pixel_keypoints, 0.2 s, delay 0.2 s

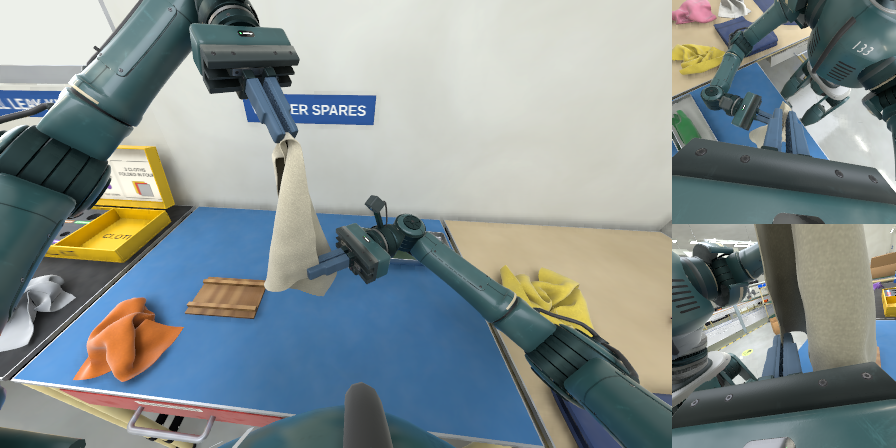R -39 77 379, -88 29 -39, -48 -53 70, 2. L -66 -117 277, 45 89 -1, -78 39 -50, 7. Base. Head 6 37. Camera 1299, 0 -80 -60

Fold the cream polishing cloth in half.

R534532500478571505475561495 L403229500438359504454355496 B500500500 E500501
